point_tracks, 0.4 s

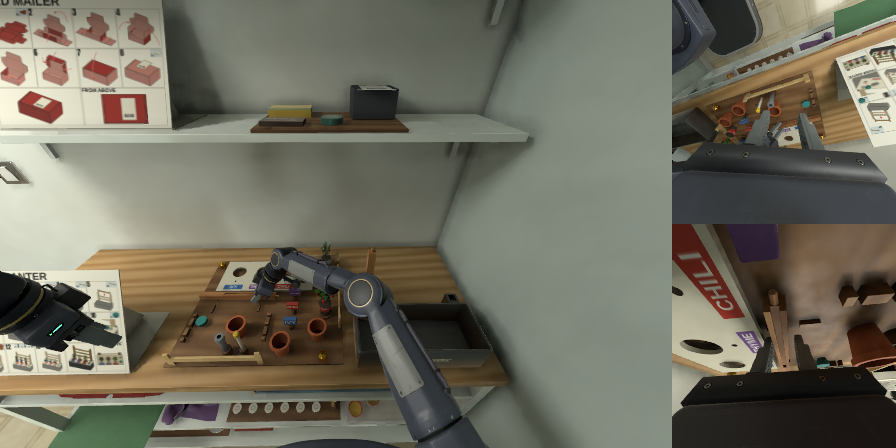R -288 257 809, -57 67 47, 2 58 -81, 29. L -419 198 402, 11 65 75, -91 -24 33, 40. Base. Camera 718, 0 -81 -59
0: (269.7, 275.5, 0.753)
1: (257.0, 288.5, 0.829)
2: (253.3, 300.0, 0.789)
10: (24.6, 309.8, 0.312)
11: (92.3, 327.0, 0.412)
12: (111.3, 340.4, 0.392)
base: (0.000, 0.000, 0.000)

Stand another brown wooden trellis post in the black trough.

0: (269.9, 276.0, 0.754)
1: (256.1, 292.2, 0.818)
2: (254.6, 296.9, 0.802)
10: (24.6, 309.7, 0.312)
11: (92.3, 326.9, 0.412)
12: (111.3, 340.3, 0.392)
